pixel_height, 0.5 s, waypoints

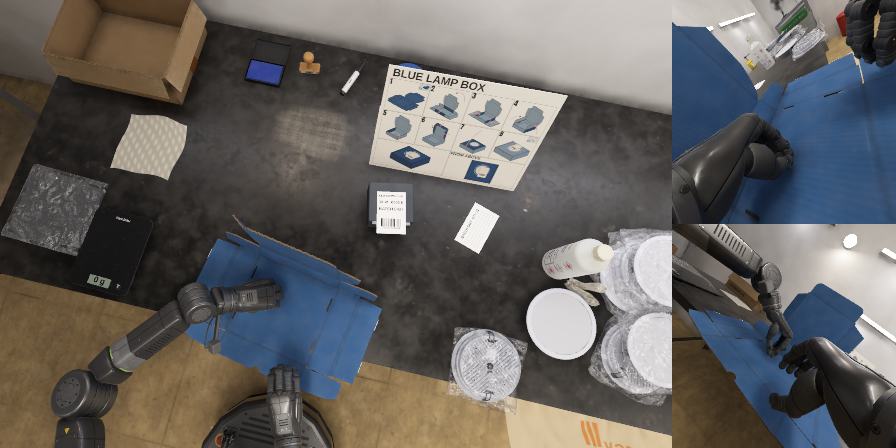R -135 1049 -144, -9 82 56, -13 -57 81, 40, tips 15 20 125, 21 74 126, 4 75 125, -13 75 122, -28 77 109. L -162 1092 43, 22 97 3, -96 23 -16, 0, tips 15 -42 124, 21 -52 125, 5 -50 125, -13 -51 121, -28 -52 109. Base. Camera 1113, 0 97 23, 100 0 0

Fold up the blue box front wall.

R269367007507504501501t500500500i500500499m500500500r500500500l500500500 L273302003500500500500t503473487i499516493m500507496r500500500l500500500 B500500500
